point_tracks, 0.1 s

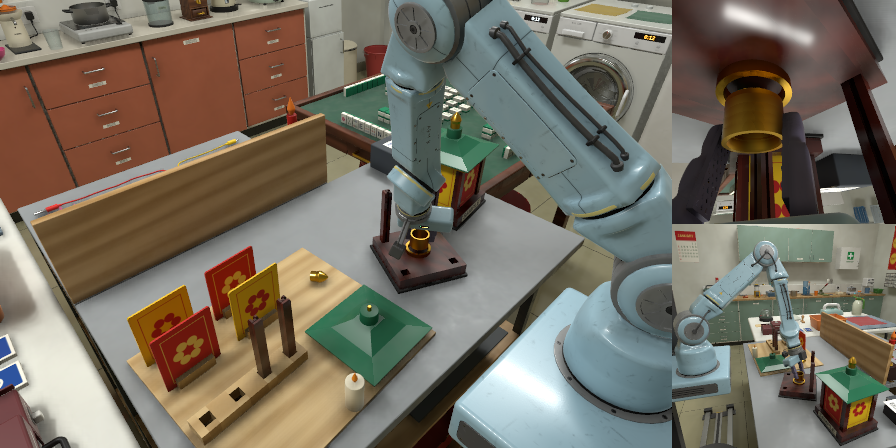R 158 21 954, 9 52 85, -98 -11 18, 38. Base. Camera 665, -2 -80 -60
0: (412.9, 200.8, 0.852)
1: (423.7, 234.4, 0.949)
2: (396.1, 231.1, 0.959)
base: (0.000, 0.000, 0.000)

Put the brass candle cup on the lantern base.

0: (412.5, 204.3, 0.857)
1: (421.0, 237.1, 0.955)
2: (398.1, 234.3, 0.963)
